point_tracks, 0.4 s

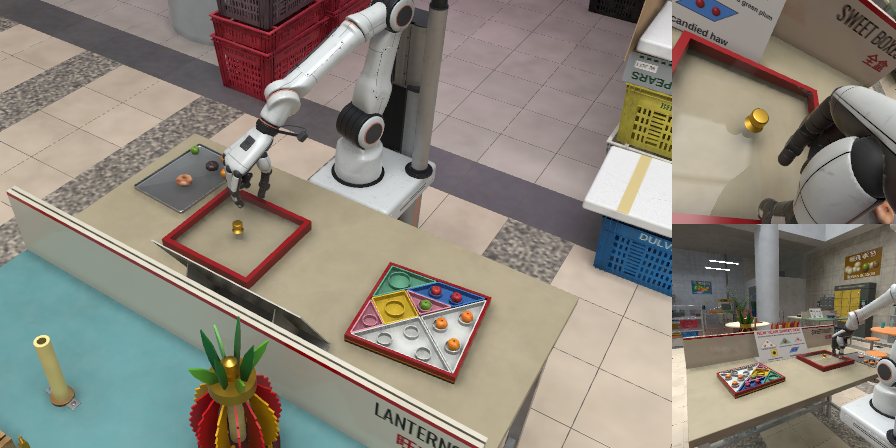R -238 -75 2018, -1 76 65, -80 39 -46, 26, tips 22 33 176, 22 101 178, 9 62 105, -14 57 94, -30 55 84. Base. Camera 1348, 2 -75 -66
0: (246.7, 160.9, 1.940)
1: (256.9, 193.1, 2.029)
2: (242.7, 199.2, 2.007)
3: (0.022, 0.033, 0.176)
4: (0.022, 0.101, 0.178)
5: (0.009, 0.062, 0.105)
6: (-0.014, 0.057, 0.094)
7: (-0.030, 0.055, 0.084)
base: (0.000, 0.000, 0.000)

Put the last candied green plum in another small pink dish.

0: (223.4, 140.5, 2.009)
1: (234.4, 173.0, 2.096)
2: (219.1, 176.8, 2.081)
4: (0.022, 0.100, 0.178)
6: (-0.014, 0.057, 0.093)
